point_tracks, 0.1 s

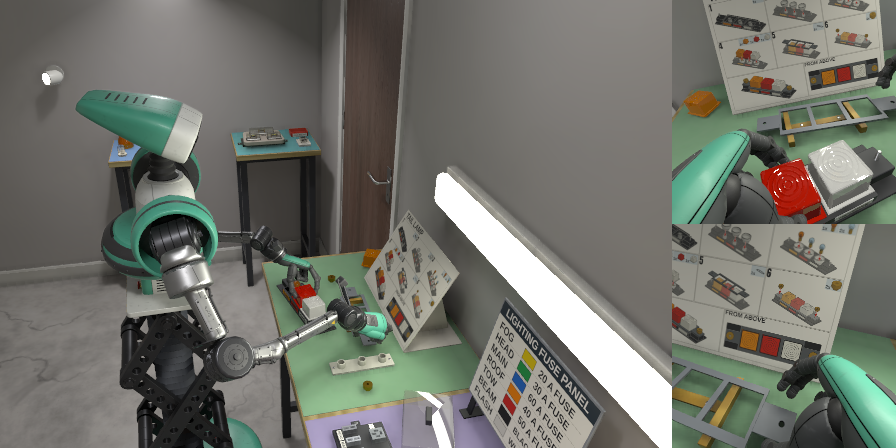R 95 313 1716, -11 54 83, 98 -8 17, 53, tips 15 13 124, 24 81 125, 7 81 126, -10 40 66, -21 39 60. L -99 217 1882, 17 98 6, -91 18 -36, 50, tips 15 -14 124, 23 -79 125, 6 -79 125, -10 -43 56, -22 -42 51. Base. Camera 1124, 2 -89 -46
0: (374.6, 314.0, 1.615)
1: (355.5, 332.5, 1.709)
2: (380.2, 329.8, 1.722)
3: (0.015, 0.013, 0.124)
4: (0.024, 0.081, 0.125)
5: (0.007, 0.081, 0.126)
6: (-0.010, 0.040, 0.066)
7: (-0.021, 0.039, 0.060)
10: (297.4, 254.2, 1.875)
11: (293.6, 293.7, 1.869)
12: (314.2, 288.8, 1.895)
13: (0.015, -0.014, 0.124)
14: (0.023, -0.079, 0.125)
15: (0.006, -0.079, 0.125)
16: (-0.010, -0.043, 0.056)
17: (-0.022, -0.042, 0.051)
base: (0.000, 0.000, 0.000)

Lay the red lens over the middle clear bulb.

0: (374.7, 314.1, 1.616)
1: (355.6, 332.5, 1.709)
2: (380.2, 329.8, 1.722)
3: (0.014, 0.012, 0.124)
4: (0.023, 0.081, 0.125)
6: (-0.010, 0.041, 0.066)
10: (297.4, 254.7, 1.876)
11: (295.7, 293.6, 1.874)
12: (312.0, 289.8, 1.894)
13: (0.015, -0.034, 0.121)
14: (0.023, -0.070, 0.124)
15: (0.006, -0.069, 0.123)
16: (-0.010, -0.042, 0.056)
17: (-0.021, -0.042, 0.051)
